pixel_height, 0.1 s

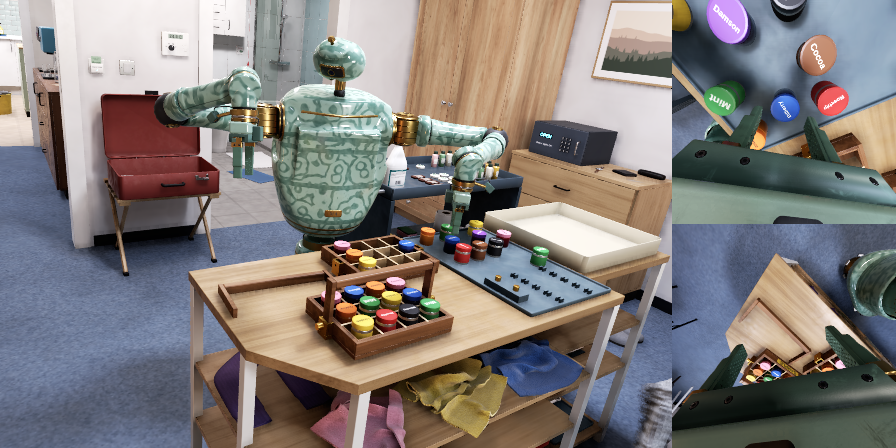R -198 343 1241, 6 98 -19, 7 19 98, 110. L 425 525 1495, 0 100 0, -15 0 -99, 59. Base. Camera 617, 3 35 94, 100 -10 0

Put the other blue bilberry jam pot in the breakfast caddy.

R243171273 L453229082500500500500 B500500500
